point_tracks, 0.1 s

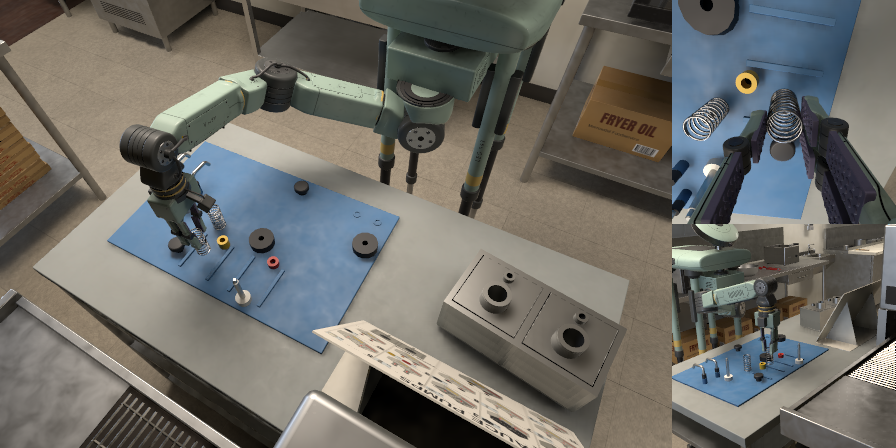R -299 18 945, 5 59 81, -35 77 -54, 29. Base. Camera 1774, -5 -59 -81
0: (174.3, 195.2, 0.849)
1: (199.6, 222.7, 0.958)
2: (187.5, 240.6, 0.932)
base: (0.000, 0.000, 0.000)

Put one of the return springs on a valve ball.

0: (190.1, 198.1, 0.822)
1: (213.4, 227.3, 0.930)
2: (203.3, 243.1, 0.907)
